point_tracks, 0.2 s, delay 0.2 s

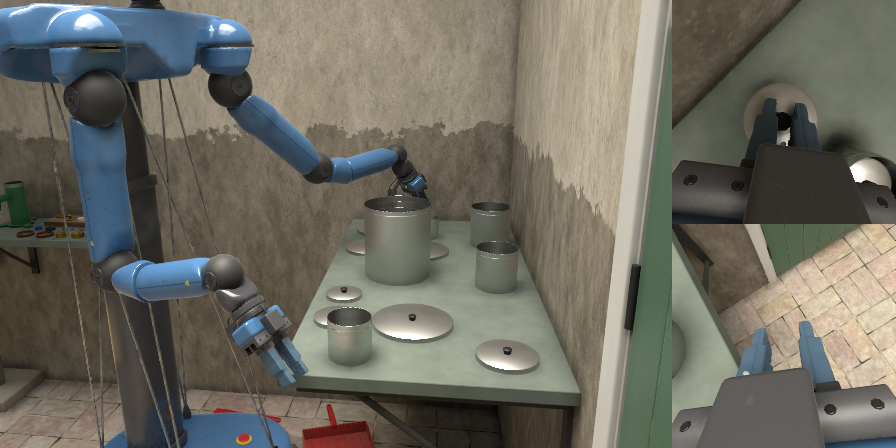R -77 271 1038, 59 80 -14, -53 25 -81, 30. L 309 -62 2006, 50 74 45, 43 24 -87, 16. Base. Camera 584, -3 -96 -28
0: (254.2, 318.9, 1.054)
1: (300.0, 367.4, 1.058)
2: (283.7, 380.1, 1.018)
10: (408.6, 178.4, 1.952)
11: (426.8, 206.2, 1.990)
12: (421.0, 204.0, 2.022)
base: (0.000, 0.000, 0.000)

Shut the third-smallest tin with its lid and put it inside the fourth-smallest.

0: (254.1, 319.0, 1.054)
1: (300.0, 367.5, 1.058)
2: (283.6, 380.2, 1.017)
10: (409.9, 169.1, 1.886)
11: (427.4, 197.7, 1.931)
12: (424.0, 196.5, 1.949)
